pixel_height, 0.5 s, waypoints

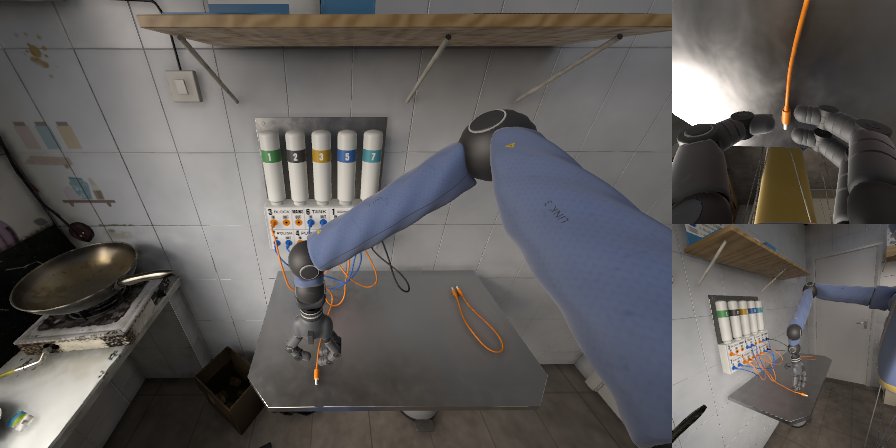R -64 717 423, 1 100 -9, 100 -1 -2, 21, tips 0 -22 159, 15 21 160, -15 21 160. Base. Head 7 31. Camera 772, 0 52 86, 100 0 0

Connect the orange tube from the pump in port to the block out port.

R315364000501501501499t500500500i500501500m500500500 B500500500 E500500
